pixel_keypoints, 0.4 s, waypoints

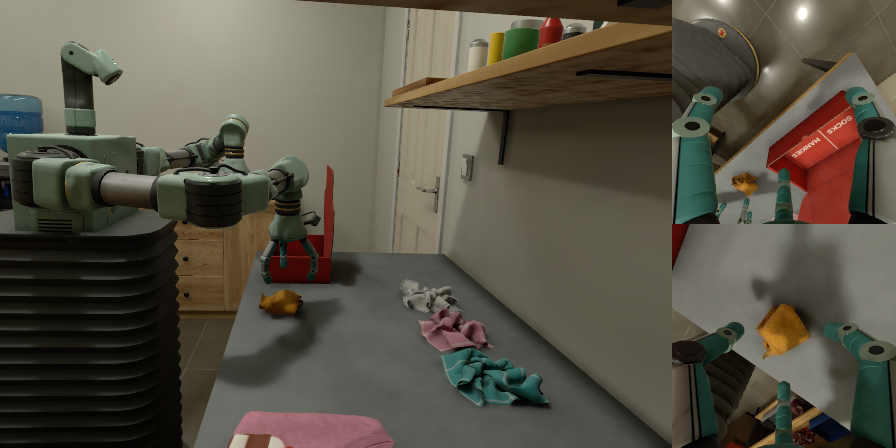R -118 117 1111, -3 96 28, 27 27 -92, 99, tips 0 -58 147, 50 29 147, -50 29 146. L -326 -62 1467, -4 98 20, 17 -19 97, 142, tips 0 82 147, 71 -41 147, -71 -41 147. Base. Camera 443, 4 -98 -20

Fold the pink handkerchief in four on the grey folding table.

R447500503437560498461582505t500500500i500500500m500500500 L398414500
